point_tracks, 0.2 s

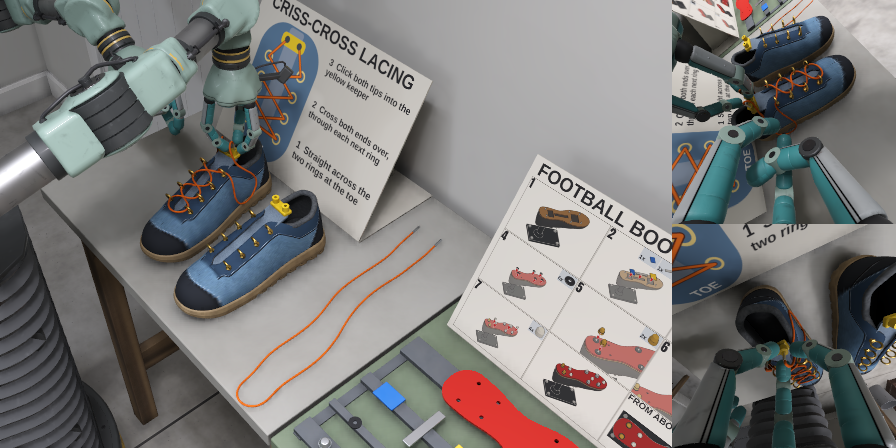R -171 -138 1384, -4 79 61, -18 60 -78, 15, tips 0 -15 146, 14 8 146, -14 7 146. L -283 -167 1405, 56 83 6, -72 52 -45, 21, tips 0 -28 101, 12 -7 146, -12 -7 147. Base. Camera 1000, 0 -72 -70
0: (231.2, 77.6, 1.310)
1: (236.7, 135.8, 1.398)
2: (231.1, 146.6, 1.371)
3: (0.000, -0.015, 0.146)
4: (0.014, 0.008, 0.146)
5: (-0.014, 0.007, 0.146)
10: (130.3, 66.8, 1.397)
11: (160.5, 131.1, 1.396)
12: (179.9, 120.0, 1.414)
13: (0.000, -0.028, 0.101)
14: (0.012, -0.007, 0.146)
15: (-0.012, -0.007, 0.147)
base: (0.000, 0.000, 0.000)

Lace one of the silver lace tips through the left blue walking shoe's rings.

0: (230.7, 75.4, 1.308)
1: (236.3, 133.9, 1.395)
2: (230.6, 144.7, 1.368)
10: (130.2, 66.8, 1.397)
11: (160.4, 131.2, 1.396)
12: (180.1, 119.9, 1.414)
13: (0.000, -0.029, 0.103)
15: (-0.013, -0.007, 0.147)
